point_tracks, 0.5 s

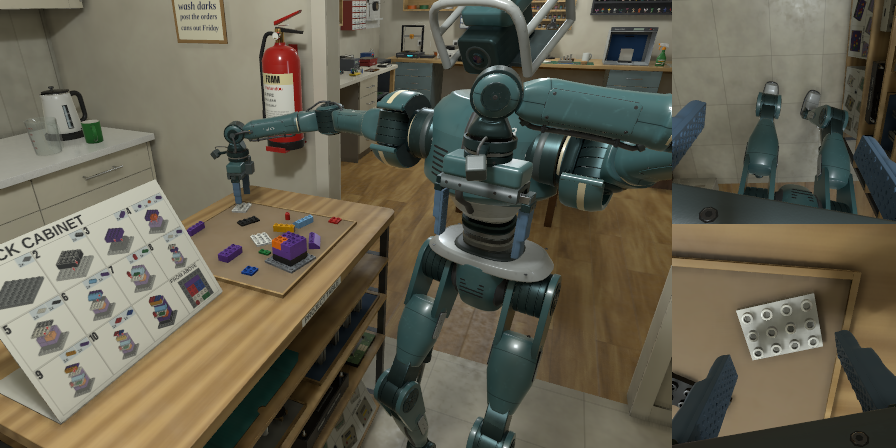R -306 -94 1506, 2 90 43, 14 -43 89, 73. L 209 19 680, 1 90 43, -77 -27 58, 110. Base. Camera 613, -1 -90 -43
0: (237.7, 159.0, 1.454)
1: (237.1, 199.7, 1.464)
2: (246.1, 189.0, 1.547)
10: (486.4, 157.6, 0.629)
11: (436.6, 224.0, 0.718)
12: (520.0, 248.9, 0.642)
base: (0.000, 0.000, 0.000)

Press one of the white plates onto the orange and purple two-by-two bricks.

0: (238.5, 165.6, 1.463)
1: (237.8, 206.0, 1.473)
2: (246.8, 195.0, 1.556)
